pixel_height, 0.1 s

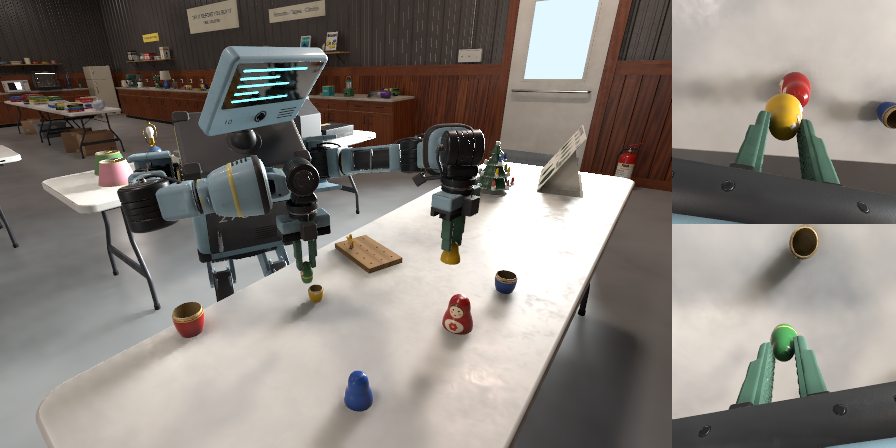R -82 425 766, 0 100 0, 92 0 40, 21. L 244 369 741, 0 100 1, 75 -1 66, 28. Base. Camera 598, -1 39 92, 100 3 0

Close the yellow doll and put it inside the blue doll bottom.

R305262173500500500480 L451241230500500500472 B453504531
